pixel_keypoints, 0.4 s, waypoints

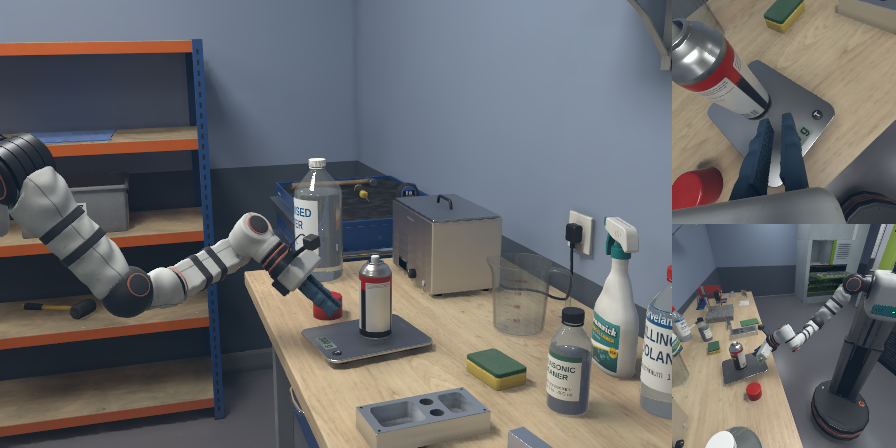R -10 160 1372, 73 68 -2, -24 24 -94, 16. Camera 577, -2 -97 -24

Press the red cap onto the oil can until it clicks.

R446542549490589582489613541
